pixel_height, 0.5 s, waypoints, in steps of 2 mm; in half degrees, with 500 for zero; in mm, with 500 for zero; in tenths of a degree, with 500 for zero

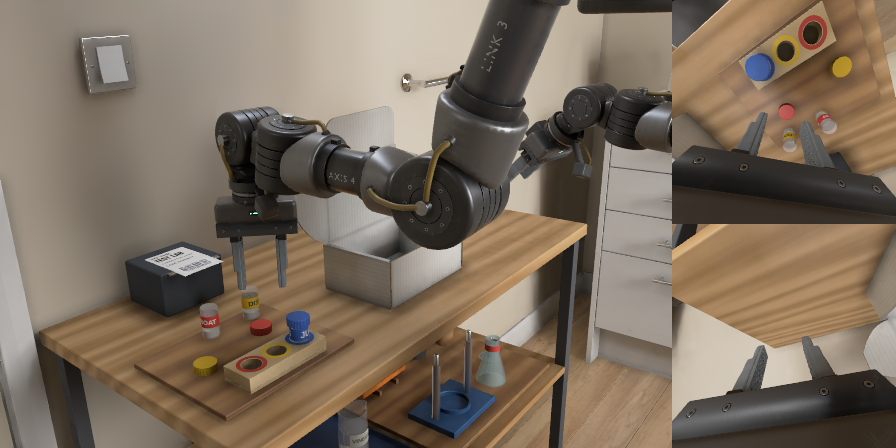R 342 327 1237, -44 71 56, -78 0 -62, 49. L -122 367 860, -1 100 0, -100 -1 -7, 46. Base. Camera 1265, -1 32 95, 100 4 0

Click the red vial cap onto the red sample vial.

R516173469 L258304426500500500500 B500500500
